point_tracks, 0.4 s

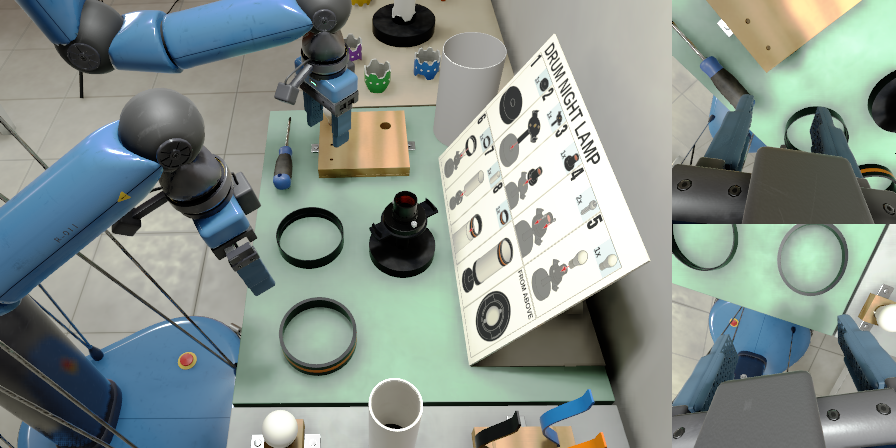R -114 36 682, 20 54 82, 48 67 -57, 94. L -14 -160 908, 1 59 81, 66 60 -45, 55. Base. Camera 1554, -5 -62 -78
0: (205.9, 195.5, 0.584)
1: (226.9, 221.1, 0.714)
2: (262.1, 285.5, 0.650)
10: (324.6, 67.2, 0.811)
11: (341.7, 138.4, 0.891)
12: (312.3, 114.7, 0.925)
base: (0.000, 0.000, 0.000)

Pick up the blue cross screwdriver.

10: (309.5, 69.1, 0.840)
11: (315.0, 142.3, 0.915)
12: (311.9, 111.9, 0.959)
